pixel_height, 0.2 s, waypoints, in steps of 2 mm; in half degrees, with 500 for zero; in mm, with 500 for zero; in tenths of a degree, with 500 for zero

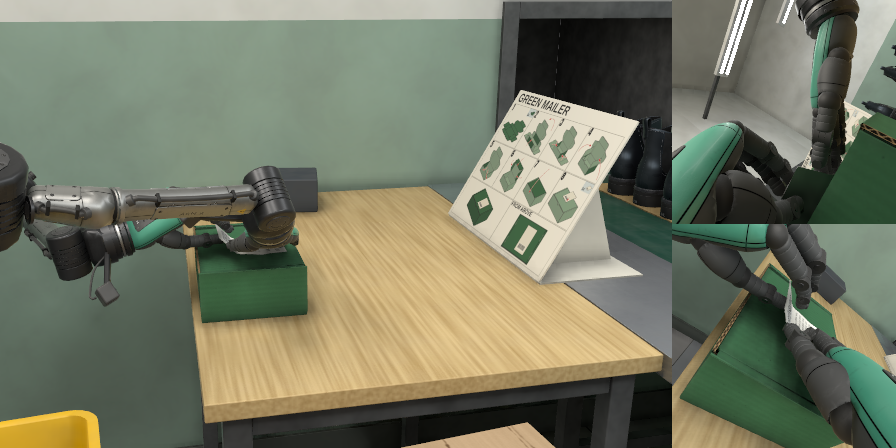R -109 416 1050, -1 98 18, -11 -18 98, 30, tips 55 104 74, 26 144 96, 4 155 100, -18 145 97, -40 124 84. L -177 352 1129, 73 37 57, -54 83 15, 8, tips 17 -34 125, 21 -58 126, 4 -57 125, -12 -52 121, -28 -55 109. Base. Camera 1211, 0 29 96, 100 0 0

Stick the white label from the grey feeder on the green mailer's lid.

R260292395497500500496t500500500i500497504m498494507r500495505l500500500 L220230429500500500512t498507499i500496500m500495500r500490501l500491500 B500500500
